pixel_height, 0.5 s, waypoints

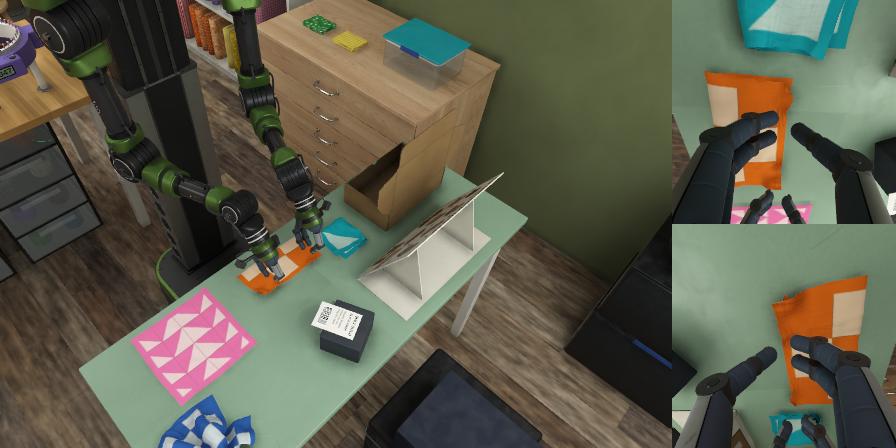R -151 1135 764, 11 99 0, -66 8 75, 13, tips 0 -16 145, 12 15 146, -12 14 146. L -52 1135 862, -1 99 -12, 69 -7 -72, 13, tips 0 16 145, 12 -14 147, -12 -15 147. Base. Camera 1204, 2 77 64, 100 -2 0

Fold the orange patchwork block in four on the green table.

R263273058501539486499t500500500i500500500m500500500 L301245052484507507501t500501500i500500500m500500500 B500500500
